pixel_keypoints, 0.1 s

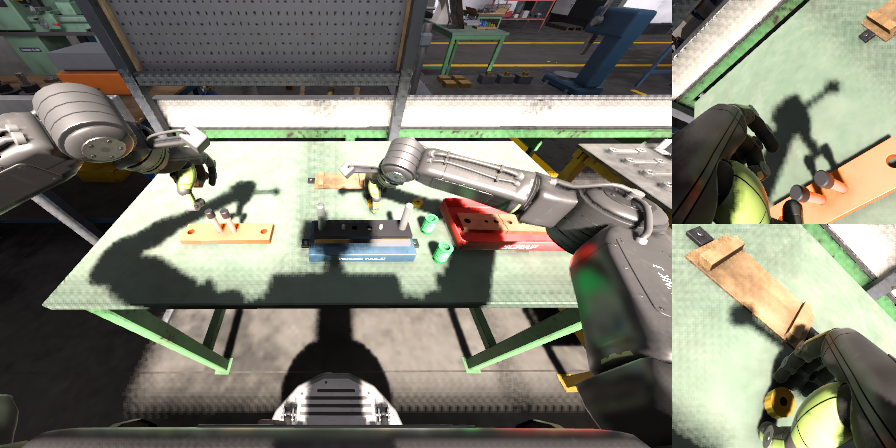R 100 -62 628, 1 67 74, -9 -74 67, 40, tips 15 20 124, 21 74 126, 4 74 126, -13 75 122, -28 77 110. L -268 -59 470, 0 67 74, 2 74 -67, 31, tips 16 -16 107, 16 -79 108, 6 -43 74, -10 -41 66, -22 -39 60. Base. Head 0 48. Camera 441, 0 -67 -74

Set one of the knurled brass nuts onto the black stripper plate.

R540410500537474504533456495t500502500i500497500m500497500r500497500l500498500 L343376500t500500500i500499500m500501500r500500500l500500500 B500500500 E500499
